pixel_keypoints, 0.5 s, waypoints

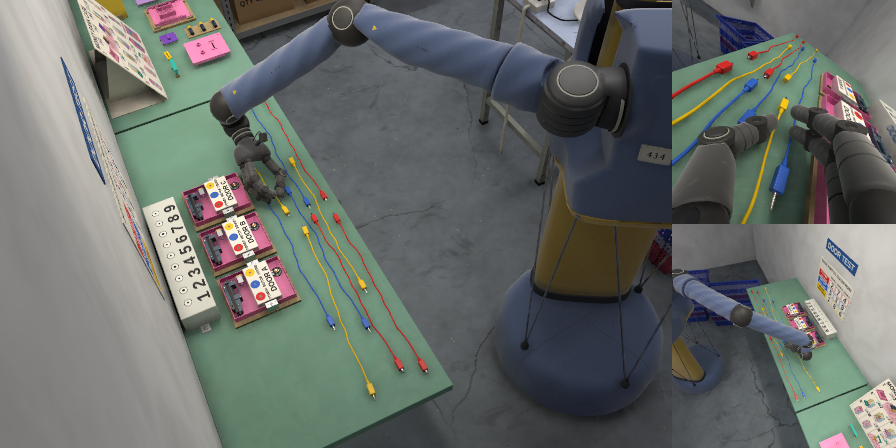R -176 -88 1820, 48 85 -21, -71 24 -66, 14, tips 0 -19 176, 15 18 178, -15 18 178. Base. Camera 1375, -8 -62 -78

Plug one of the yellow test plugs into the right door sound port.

R421403497446453499434458496t500500500i500500500m500500500 B500500500
